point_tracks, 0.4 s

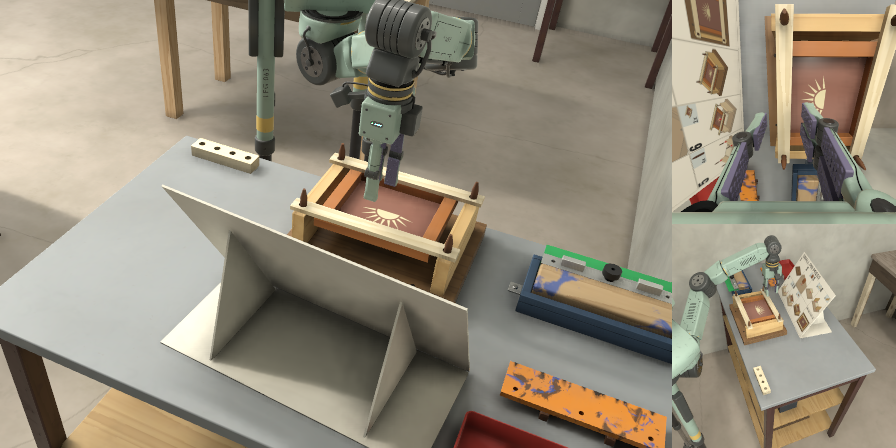R 65 -66 1050, -7 78 62, 40 -55 73, 42. Base. Camera 792, 6 -78 -62
0: (386.3, 110.6, 0.976)
1: (369.8, 190.0, 1.028)
2: (384.2, 169.8, 1.073)
base: (0.000, 0.000, 0.000)

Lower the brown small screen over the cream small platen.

0: (388.3, 93.7, 0.959)
1: (371.5, 175.4, 1.011)
2: (386.0, 155.4, 1.057)
